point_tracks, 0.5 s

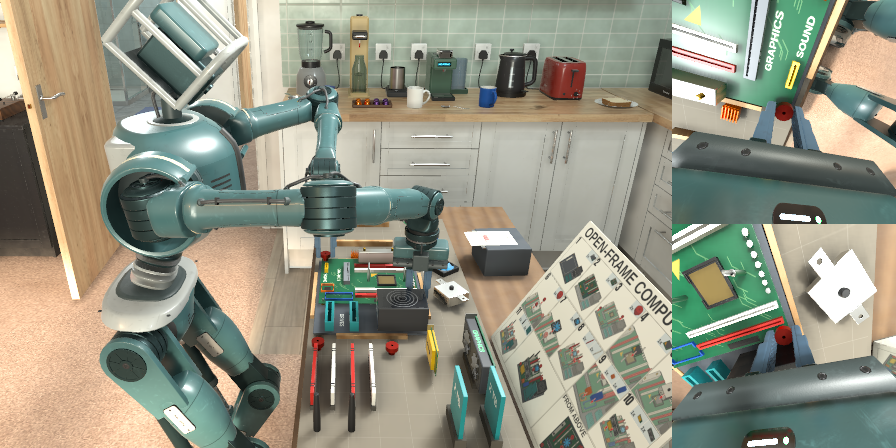R 174 146 1173, 0 90 43, 99 5 -11, 23. L -26 68 1341, 0 90 43, -100 2 -4, 24. Base. Camera 683, 0 -91 -42
0: (420.2, 241.6, 1.122)
1: (406.3, 290.9, 1.176)
2: (426.4, 292.2, 1.171)
10: (324.1, 205.8, 1.290)
11: (315.6, 251.1, 1.340)
12: (333.5, 250.6, 1.342)
base: (0.000, 0.000, 0.000)

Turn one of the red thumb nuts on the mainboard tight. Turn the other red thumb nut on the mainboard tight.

0: (420.1, 241.5, 1.122)
1: (402.8, 290.2, 1.178)
2: (429.9, 292.9, 1.169)
10: (323.9, 205.6, 1.291)
11: (320.6, 247.6, 1.357)
12: (328.9, 253.7, 1.328)
